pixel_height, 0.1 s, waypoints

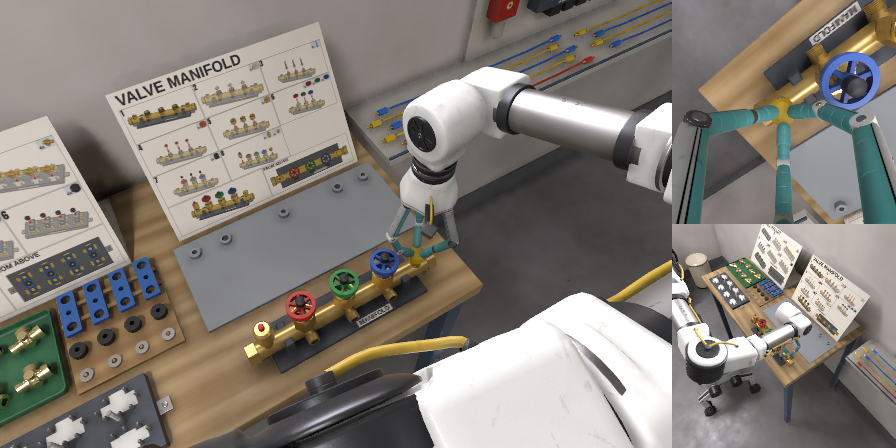R 118 683 439, 0 100 1, -80 0 60, 11, tips 0 -13 200, 11 5 199, -10 5 199. Base. Camera 769, -3 81 59, 100 3 0

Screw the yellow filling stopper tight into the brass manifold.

R416250079500505500504t500499501i501502501m496500501 B500500500
